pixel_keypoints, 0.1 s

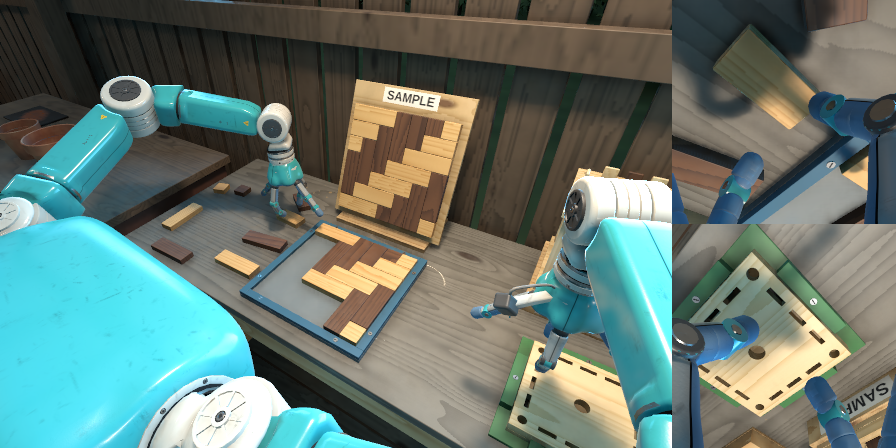R 274 160 497, 3 79 61, 55 -52 65, 43, tips 0 -28 123, 93 0 112, 0 28 123, -94 0 110. L -110 -43 944, 10 82 57, 61 -50 61, 42, tips 0 28 123, 96 0 109, 0 -28 123, -95 0 110. Base. Camera 588, -4 -80 -60

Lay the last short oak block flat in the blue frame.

R741585500704707503713658497t500500500i503500497m500501500r498500498 L444407515461463512444481513t500500499i500500500m500499499r498500498 B500500500
